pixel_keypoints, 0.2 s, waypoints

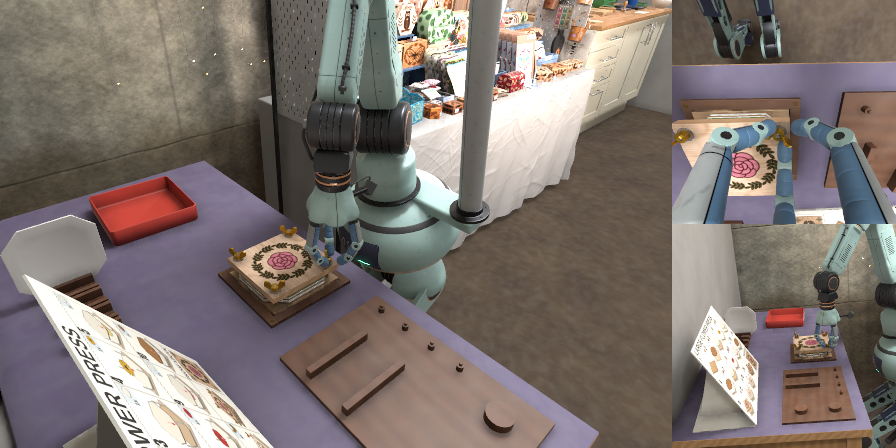R -8 59 817, -2 84 55, 18 54 -82, 20, tips 0 -19 147, 16 9 146, -14 9 146. Base. Camera 560, 1 -84 -54

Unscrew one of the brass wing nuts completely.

R497460504492538494499548513t500501500i500500500m506498497 B500500500
